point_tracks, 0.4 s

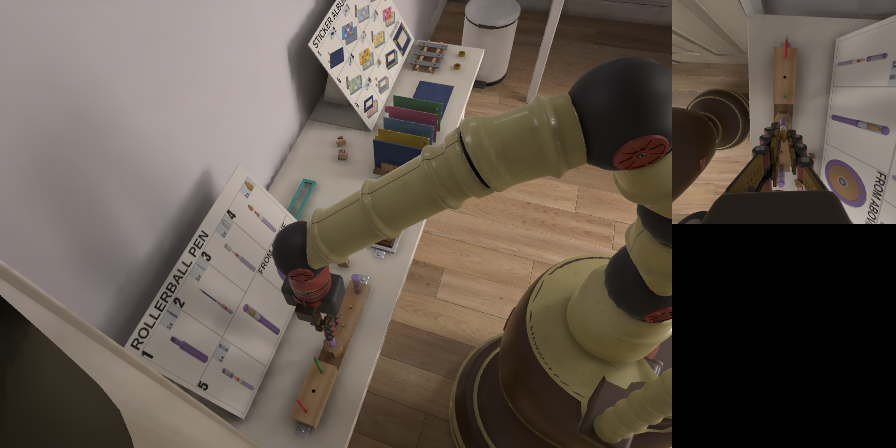R -20 190 911, 10 55 83, -95 -19 24, 11. Camera 997, -11 -55 -83
0: (315.5, 297.1, 0.812)
1: (332.0, 326.0, 0.908)
2: (316.4, 322.1, 0.915)

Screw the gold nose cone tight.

0: (315.7, 296.8, 0.813)
1: (327.2, 330.3, 0.905)
2: (321.8, 317.2, 0.920)
